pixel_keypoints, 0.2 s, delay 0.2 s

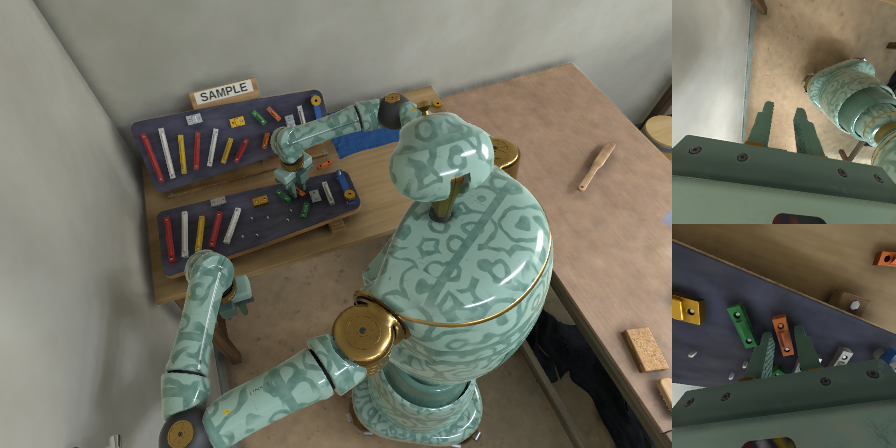R -116 -104 1324, 5 54 84, 67 -64 37, 27. L -233 205 1012, 5 54 84, 95 -28 12, 27. Base. Camera 1120, -5 -54 -84

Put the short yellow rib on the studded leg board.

R456401486455450486468433488 L386598500 B500500500
